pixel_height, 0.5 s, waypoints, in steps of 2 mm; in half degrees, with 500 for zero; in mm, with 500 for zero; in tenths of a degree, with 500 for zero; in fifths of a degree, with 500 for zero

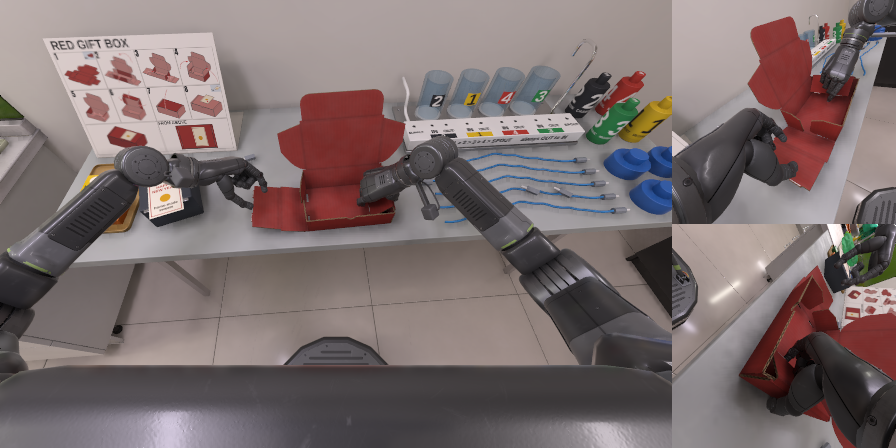R 104 573 424, 10 94 32, -99 13 -7, 43, tips 14 5 124, 14 81 125, 6 44 72, -10 40 65, -21 40 58. L -187 499 387, 43 90 -12, -56 15 -82, 21, tips 15 -22 124, 15 -72 125, 6 -43 74, -10 -40 66, -21 -40 59. Base. Head 0 58. Camera 1455, 0 85 53, 100 0 0

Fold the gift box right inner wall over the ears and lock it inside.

R374204436499500498497t501504501i501502500m500500501l500500500 L231209456485472474500t500500500i500499501m500500500r500500500l499500499 B500500500
